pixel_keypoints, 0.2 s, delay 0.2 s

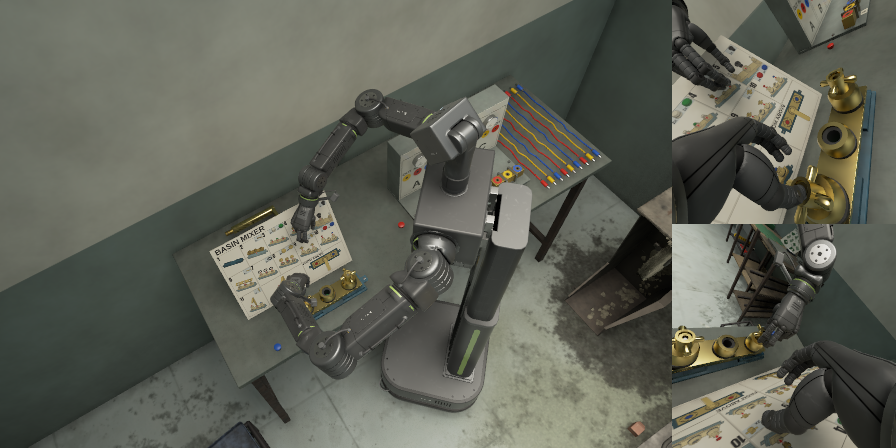R -89 31 1721, 9 51 85, -46 78 -42, 39, tips 13 13 105, 20 65 105, 5 65 105, -8 34 55, -18 33 50. L -104 220 1711, 9 53 84, -14 84 -52, 37, tips 13 -15 104, 20 -64 105, 5 -64 105, -8 -34 55, -18 -33 49. Base. Camera 1692, -8 -52 -85

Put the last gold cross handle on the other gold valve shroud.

R467484500475504499469521501t501500500i499500500m500501500r500500500l500500499 L462573499466608502469588498t500500500i500500500m500500500r500500500l500500501 B500500500
